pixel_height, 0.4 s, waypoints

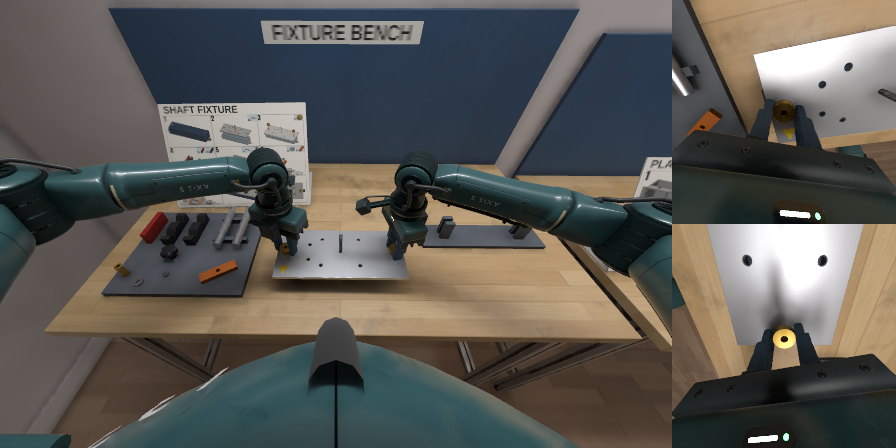R 137 434 341, 0 100 1, -22 -1 98, 29. L -117 432 345, 0 100 0, 91 0 -40, 29. Base. Head 0 46. Camera 493, 0 72 70, 100 0 0

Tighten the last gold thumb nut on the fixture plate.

R394248059500609500471 L285246060500610500471 B500500500 E500500
